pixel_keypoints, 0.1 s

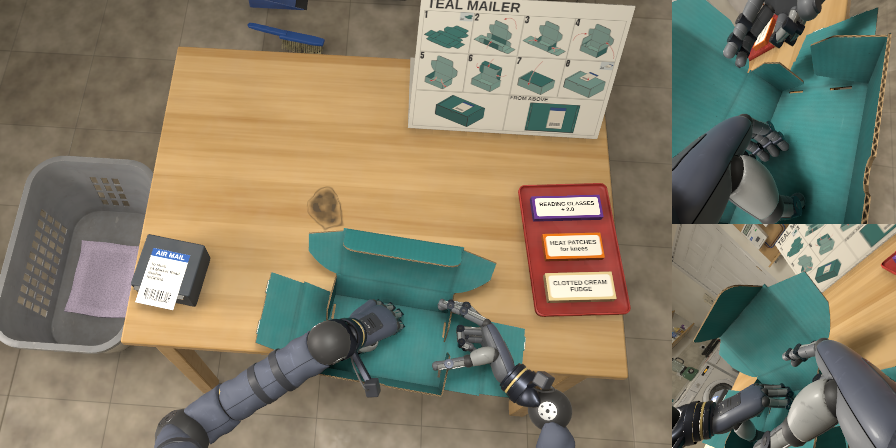R 192 201 1284, -98 -10 16, 17 -87 46, 96, tips 15 -11 123, 24 105 125, 6 105 125, -10 41 66, -22 39 59. L 82 224 1390, 0 36 93, -82 54 -21, 55, tips 14 -12 124, 21 -81 125, 4 -82 125, -12 -82 121, -28 -84 109. Base. Camera 2124, -1 -39 -92

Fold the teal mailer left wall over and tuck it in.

R678676503608709503614620504t500500500i500500500m500499500l500501500 L543650508525686508554656506t501500501i501500500r500500500 B500500500
